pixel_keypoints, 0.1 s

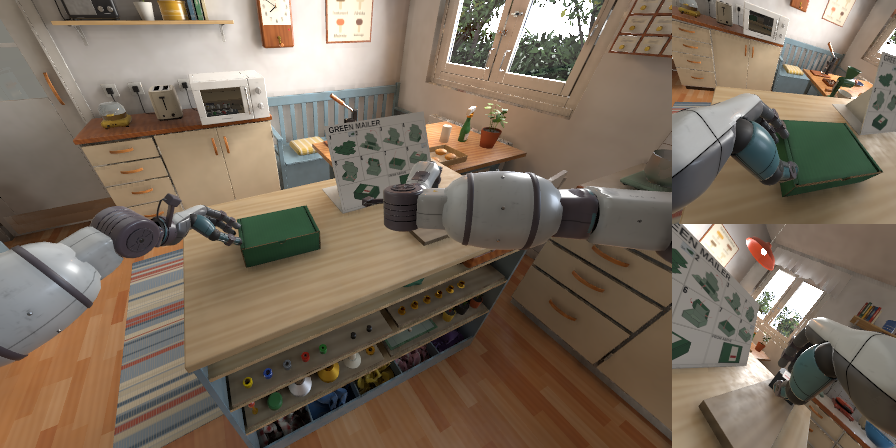R 261 -93 766, 44 25 86, 36 -93 9, 26, tips 22 35 153, 30 81 155, 6 81 154. L -282 27 729, 69 39 61, 39 50 -77, 47, tips 24 -25 153, 31 -92 154, 6 -93 154. Base. Head -19 38. Camera 551, 0 -79 -61

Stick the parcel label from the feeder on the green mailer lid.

R599422530605454523612434514t500500500m500501500 L355492512400529506397508515t497501500i498499500m500501500 B500500500 E500500
